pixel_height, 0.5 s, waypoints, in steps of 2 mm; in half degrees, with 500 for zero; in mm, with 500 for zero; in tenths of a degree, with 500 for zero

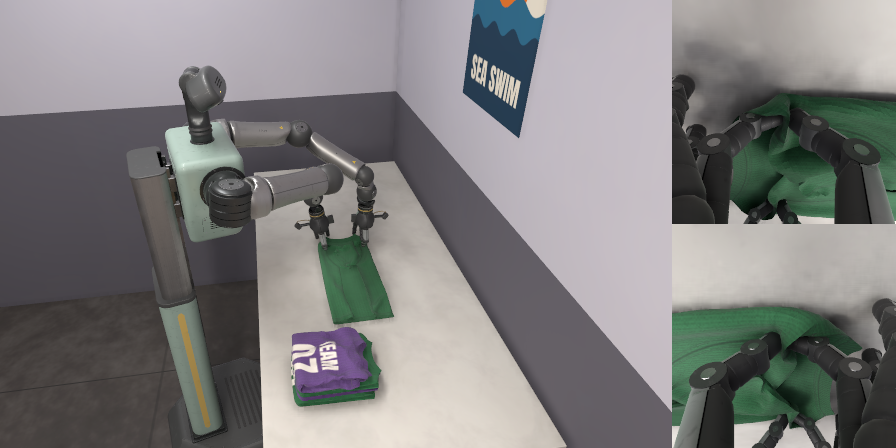R -60 1118 1583, 16 99 3, -15 -1 99, 1, tips 0 -10 143, 23 77 145, 0 9 144, -23 77 145. L 94 1118 1605, -4 100 -1, 15 0 -99, 1, tips 0 11 143, 23 -78 145, 0 -8 144, -23 -77 145. Base. Camera 1939, -1 54 84, 100 1 0

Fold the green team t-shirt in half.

R323239426500500500499t500504499i500500500m500492497r500500500 L363236426499500501499t500494498i500500500m500508497r500500500 B500500500
